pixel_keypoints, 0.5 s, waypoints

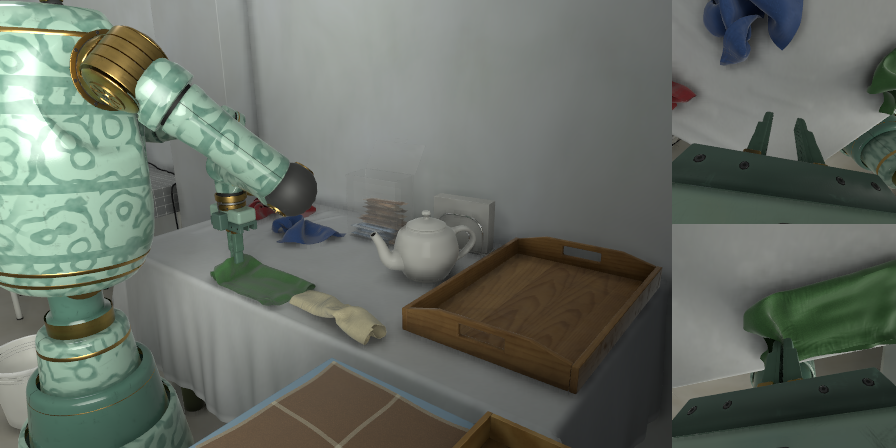R -225 75 1228, 4 95 31, 72 19 -67, 2. L -261 -55 1425, 5 95 31, -23 32 -92, 31. Base. Camera 495, -5 -95 -31

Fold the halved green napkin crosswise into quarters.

R397486505400560503404562506 L396401499397471500405463500 B500500500
